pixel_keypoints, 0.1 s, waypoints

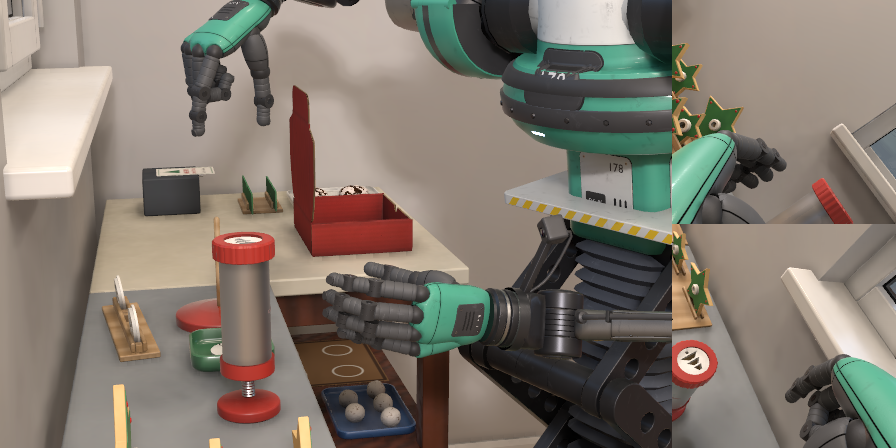R -118 -118 1154, 2 97 24, -69 18 -70, 55, tips 15 -1 124, 15 94 125, 6 44 74, -10 40 66, -22 39 60. L 22 56 1055, -90 -25 35, 38 -12 92, 88, tips 15 5 124, 21 -99 125, 4 -98 125, -13 -99 122, -28 -98 106. Camera 453, -1 -97 -24

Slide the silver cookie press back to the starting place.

R390181500421336501367349499t500500500m500500500r500500500l500500500 L647615503555554504517580501t500500500i500500500m500501500r500500500l500497499
